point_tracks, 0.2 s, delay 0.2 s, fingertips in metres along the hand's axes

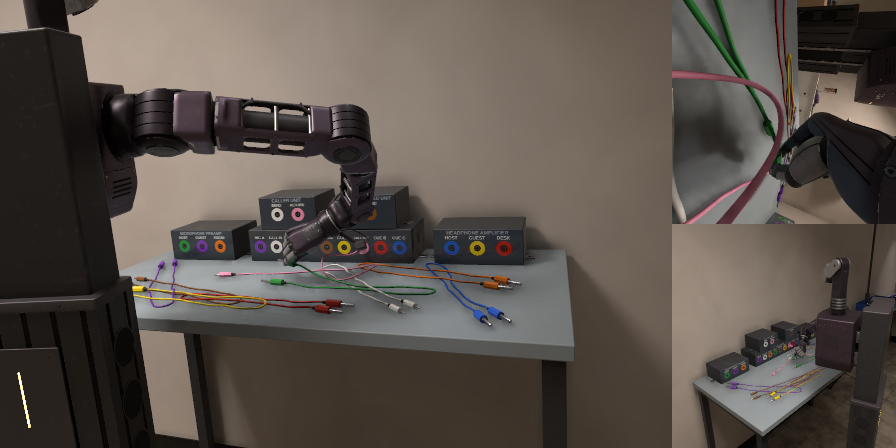R -104 85 1277, -48 55 68, -72 19 -67, 3, tips 13 27 104, 13 49 106, 6 37 54, -8 34 49, -18 33 45. Base. Camera 363, -8 -98 -19
0: (313.4, 231.9, 1.195)
1: (293.3, 258.9, 1.284)
2: (285.3, 261.3, 1.269)
3 thumb: (0.013, 0.027, 0.104)
4 index: (0.013, 0.049, 0.106)
5 middle: (0.006, 0.037, 0.054)
6 ring: (-0.008, 0.034, 0.049)
7 little: (-0.018, 0.033, 0.045)
base: (0.000, 0.000, 0.000)

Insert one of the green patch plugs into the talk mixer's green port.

0: (313.0, 230.8, 1.194)
1: (292.8, 257.9, 1.284)
2: (286.0, 260.0, 1.271)
3 thumb: (0.014, 0.038, 0.101)
4 index: (0.015, 0.037, 0.102)
5 middle: (0.006, 0.038, 0.053)
6 ring: (-0.008, 0.034, 0.048)
7 little: (-0.018, 0.035, 0.042)
